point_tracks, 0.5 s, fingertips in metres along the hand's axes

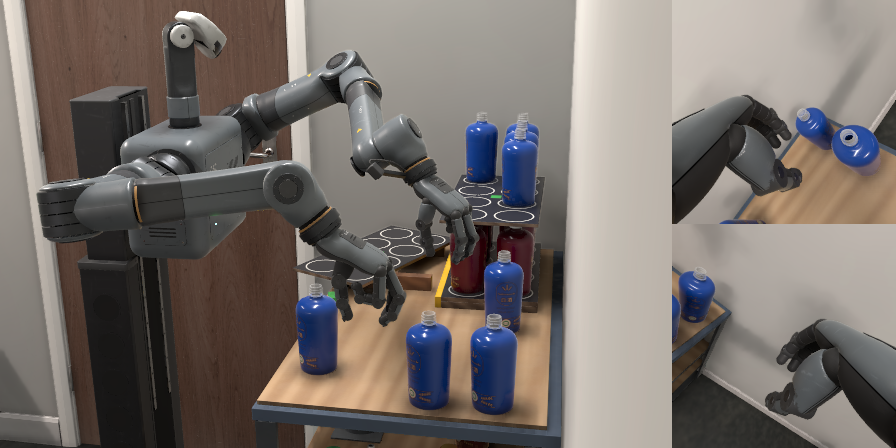R 45 130 1349, 3 96 29, 98 3 -21, 40, tips 17 18 124, 26 75 125, 6 75 124, -13 40 67. L 195 50 1642, 3 96 29, -81 -15 57, 40, tips 17 -19 123, 26 -75 125, 6 -75 125, -13 -40 66. Base. Camera 803, -3 -96 -29
0: (363.7, 233.8, 1.314)
1: (345.5, 310.0, 1.355)
2: (385.6, 312.2, 1.342)
3 thumb: (0.017, 0.018, 0.124)
4 index: (0.026, 0.075, 0.125)
5 middle: (0.006, 0.075, 0.124)
6 ring: (-0.013, 0.040, 0.067)
10: (443.9, 186.2, 1.606)
11: (428.9, 247.8, 1.659)
12: (458.0, 253.4, 1.625)
13 thumb: (0.017, -0.019, 0.123)
14 index: (0.026, -0.075, 0.125)
15 middle: (0.006, -0.075, 0.125)
16 ring: (-0.013, -0.040, 0.066)
base: (0.000, 0.000, 0.000)

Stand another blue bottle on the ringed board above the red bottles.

0: (363.8, 233.5, 1.314)
1: (345.6, 309.7, 1.355)
2: (385.7, 311.9, 1.342)
5 middle: (0.006, 0.076, 0.125)
10: (428.7, 227.4, 1.553)
11: (413.4, 290.0, 1.605)
12: (444.1, 296.2, 1.573)
13 thumb: (0.017, -0.019, 0.124)
